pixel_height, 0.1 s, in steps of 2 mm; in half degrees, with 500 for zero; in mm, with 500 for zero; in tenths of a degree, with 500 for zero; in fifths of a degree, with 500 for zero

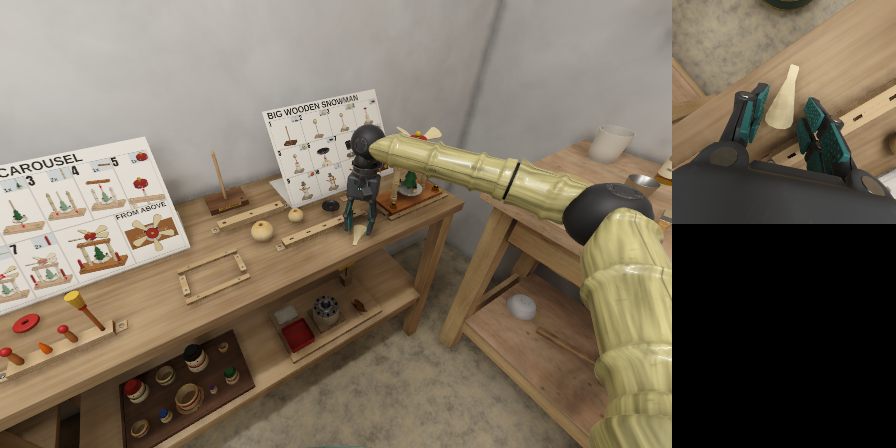R 66 546 648, -6 98 -19, -96 0 28, 48. Base. Head 0 40. Camera 1397, 0 64 76, 100 0 0

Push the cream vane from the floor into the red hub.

R358225422 B500500500
